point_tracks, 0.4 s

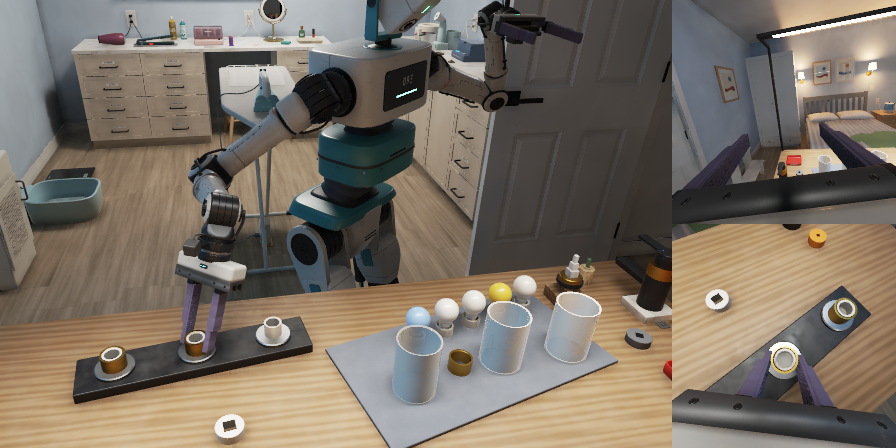R -266 225 1019, -21 97 12, -88 -24 40, 44. L 523 -446 1267, 35 51 -78, -93 13 -33, 128. Base. Camera 735, 2 -88 -48
0: (207.9, 280.0, 1.005)
1: (209.8, 345.2, 1.006)
2: (184.1, 334.5, 1.032)
10: (522.0, 25.7, 1.361)
11: (528.4, 37.0, 1.242)
12: (577.6, 36.4, 1.291)
base: (0.000, 0.000, 0.000)

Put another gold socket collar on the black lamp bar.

0: (208.0, 280.5, 1.006)
1: (214.8, 347.7, 1.002)
2: (179.5, 332.9, 1.037)
10: (522.0, 25.8, 1.360)
11: (528.3, 37.0, 1.242)
12: (577.6, 36.5, 1.291)
